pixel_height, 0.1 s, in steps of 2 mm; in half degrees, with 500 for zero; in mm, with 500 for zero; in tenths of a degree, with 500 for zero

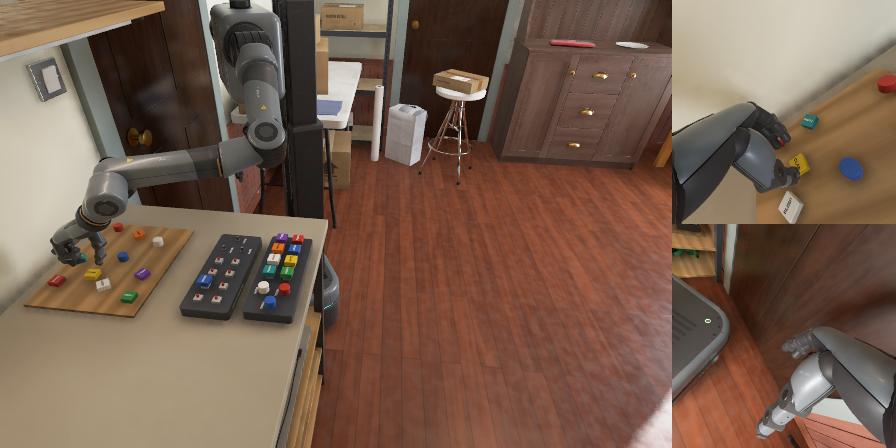R -395 900 1676, 23 97 8, -90 25 -35, 96, tips 17 -13 122, 29 106 123, 6 107 125, -18 107 121. L -580 607 709, -8 100 0, 100 8 -4, 37, tips 17 -20 123, 26 -73 125, 6 -74 124, -13 -40 66. Base. Camera 1468, 0 58 82, 100 -1 0

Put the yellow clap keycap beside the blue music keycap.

R251173284 L086259428500501500499t500500500i500501500m500499500r500500500 B500500500
